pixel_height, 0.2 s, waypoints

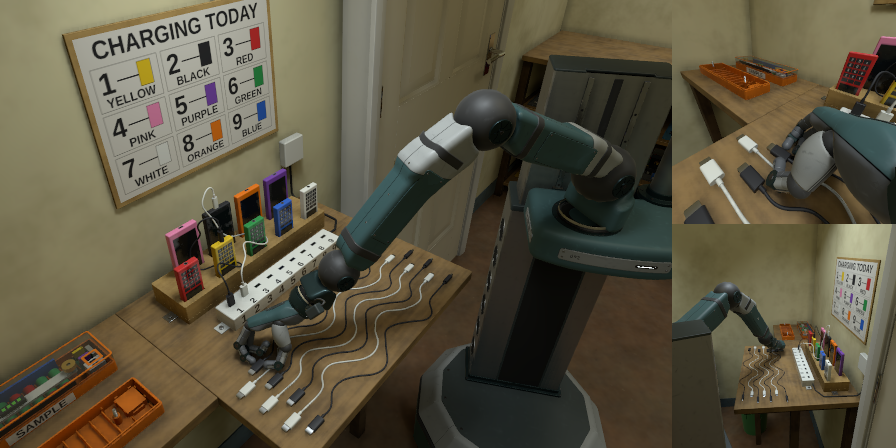R -141 752 584, -18 82 -54, -95 0 31, 8, tips 18 29 106, 18 60 108, 7 44 74. Base. Camera 749, 0 59 81, 100 0 0

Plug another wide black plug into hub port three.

R257368000500500500495t499504500i501496500m500500500 B500500500
